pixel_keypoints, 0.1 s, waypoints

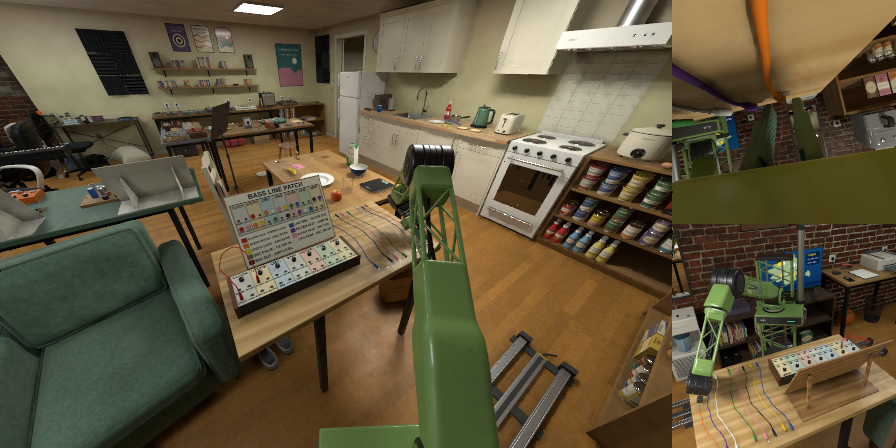R 428 81 1072, 46 86 -22, 82 -32 47, 22. Base. Head -2 35. Camera 1493, 0 -82 -57

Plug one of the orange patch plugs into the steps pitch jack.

R574493501585527502591522502 B500500500 E499500
